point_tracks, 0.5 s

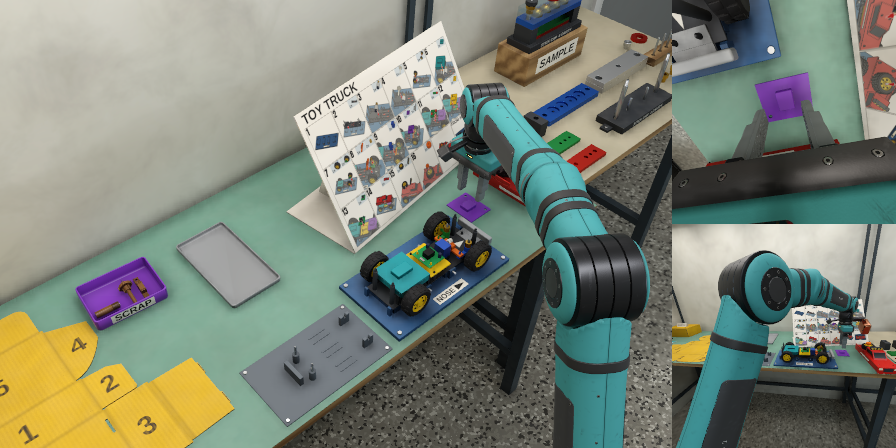R 298 -76 1571, 1 72 69, -65 -52 55, 42. Camera 1098, -1 -72 -70
0: (477.1, 145.3, 1.488)
1: (480.7, 195.7, 1.554)
2: (459.7, 181.8, 1.588)

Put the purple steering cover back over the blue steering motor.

0: (476.2, 151.5, 1.502)
1: (479.9, 201.0, 1.568)
2: (459.1, 187.1, 1.602)
